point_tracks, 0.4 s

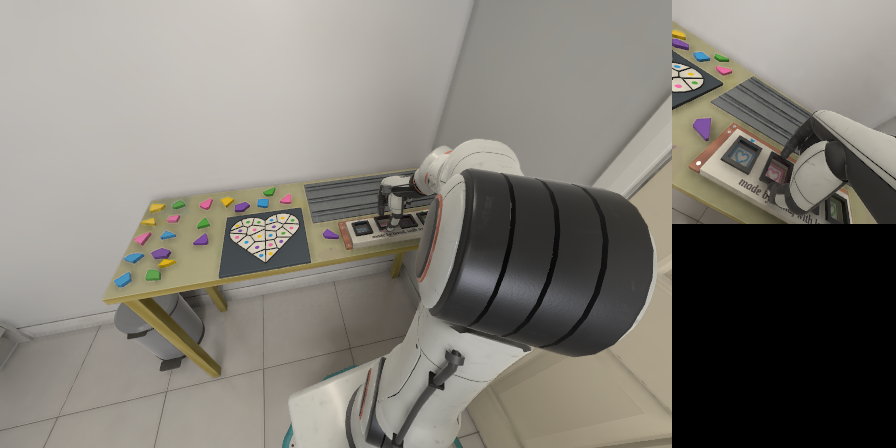R 160 -18 801, -9 72 69, -21 -69 70, 31, tips 22 30 177, 21 102 178, 9 63 94, -14 59 84, -30 58 76. Base. Camera 603, 0 -72 -69
0: (394.1, 186.6, 0.718)
1: (387.7, 222.8, 0.783)
2: (382.1, 212.1, 0.818)
3: (0.022, 0.030, 0.177)
4: (0.021, 0.102, 0.178)
5: (0.009, 0.063, 0.094)
6: (-0.014, 0.059, 0.084)
7: (-0.030, 0.058, 0.076)
base: (0.000, 0.000, 0.000)

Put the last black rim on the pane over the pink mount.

0: (394.0, 186.6, 0.720)
1: (386.7, 221.1, 0.790)
2: (382.8, 213.7, 0.815)
3: (0.022, 0.037, 0.176)
4: (0.022, 0.096, 0.178)
5: (0.009, 0.062, 0.094)
7: (-0.029, 0.057, 0.076)
